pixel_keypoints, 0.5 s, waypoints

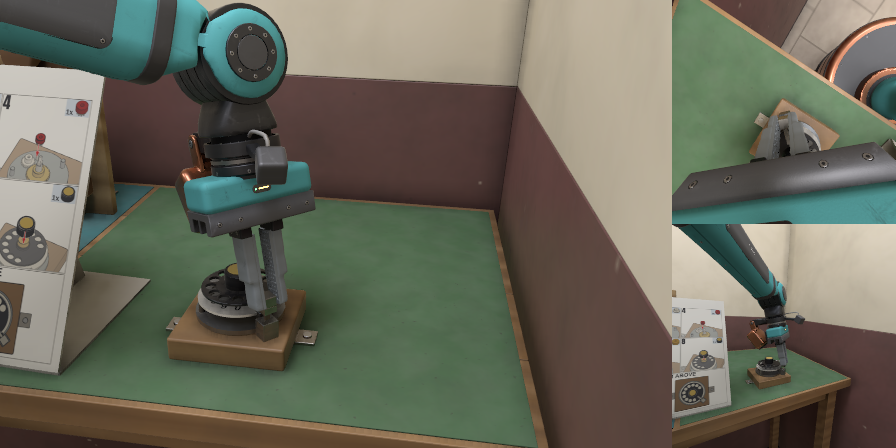R -68 68 604, 13 97 22, -80 23 -55, 13. Camera 1189, 2 -91 -41

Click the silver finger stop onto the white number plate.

R410430504441603501417615507
